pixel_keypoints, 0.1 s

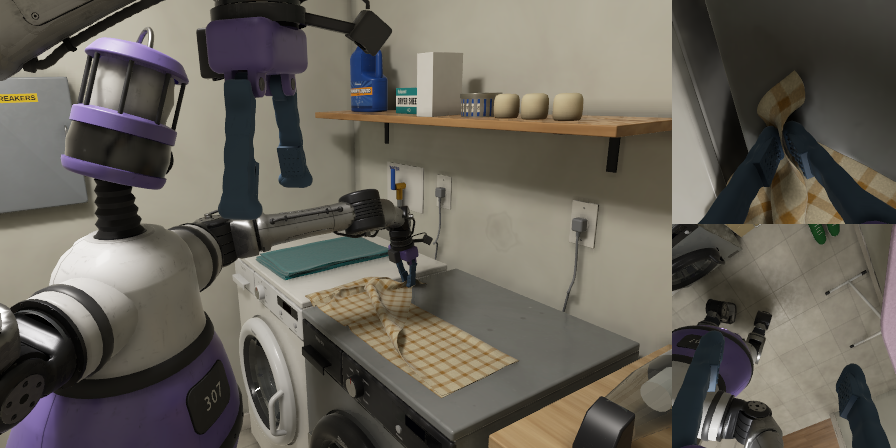R -52 -30 396, 4 96 27, -26 27 -93, 100. L 219 174 1483, 21 91 36, 53 21 -82, 2. Camera 582, -3 -96 -26

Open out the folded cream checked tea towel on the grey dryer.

R426206504461424503405467504 L563518493571573496568571491
